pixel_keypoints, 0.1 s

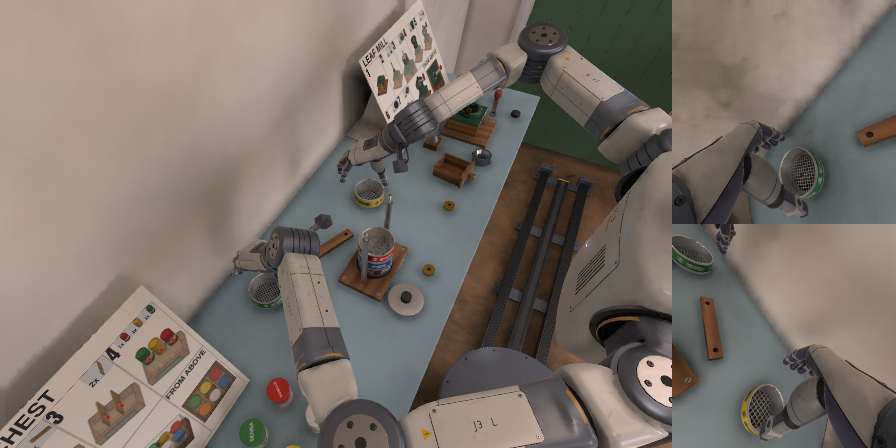R 71 -114 984, 5 51 86, -98 -14 14, 92, tips 15 -7 125, 22 101 125, 4 101 125, -13 101 122, -27 99 105. L -152 115 847, -5 69 73, 77 49 -41, 92, tips 15 7 124, 21 -100 126, 4 -101 125, -12 -101 122, -27 -98 106. Base. Camera 1657, -3 -61 -79

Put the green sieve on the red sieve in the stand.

R533387526552438525512431522t500499500m500500500r500500500l499501500 L425523500t500500500i500500500r500500500l500497498 B500500500
